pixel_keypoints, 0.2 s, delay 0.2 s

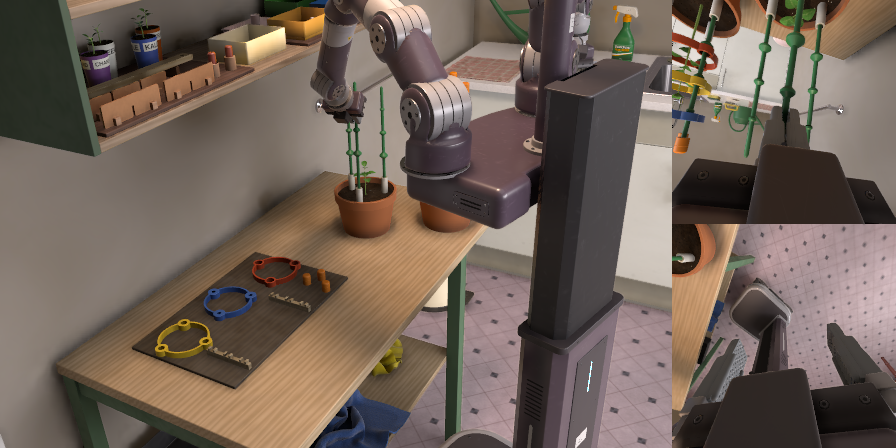R 564 -313 1742, 6 88 47, 99 -12 11, 94. L 50 -274 1829, 30 21 93, -94 -12 33, 6. Base. Camera 977, -6 -88 -47

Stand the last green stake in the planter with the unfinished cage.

R732235501706311501750304501 L504318502514343501521343503 B500500500
